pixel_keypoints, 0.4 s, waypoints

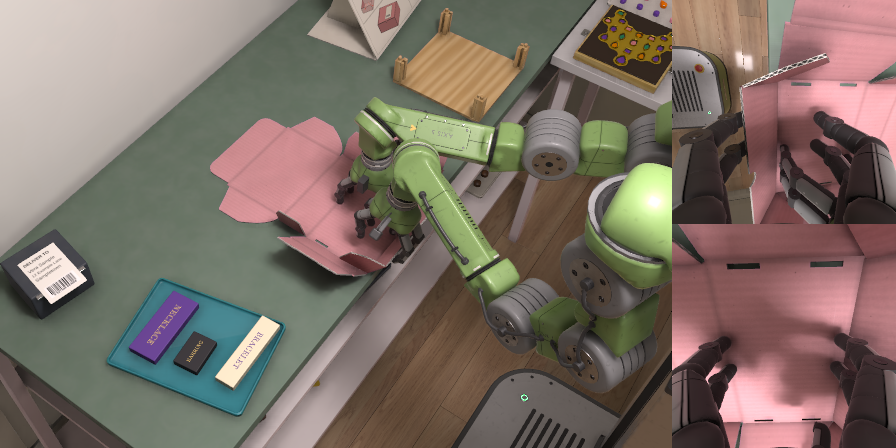R 74 -32 1715, -2 61 79, 81 47 -34, 115, tips 18 -67 146, 18 64 147, -18 64 147, -18 -67 146. L 92 29 1619, -17 51 84, -80 -57 18, 66, tips 18 41 147, 18 -41 146, -18 -42 146, -18 40 147. Base. Camera 1365, 3 -60 -80

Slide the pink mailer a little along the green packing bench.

R540425505511458504562503506t499500501i500496501m500497501r500502501 L577492497538510496569550503t500500500i500505500m500505500r500500500 B500500500
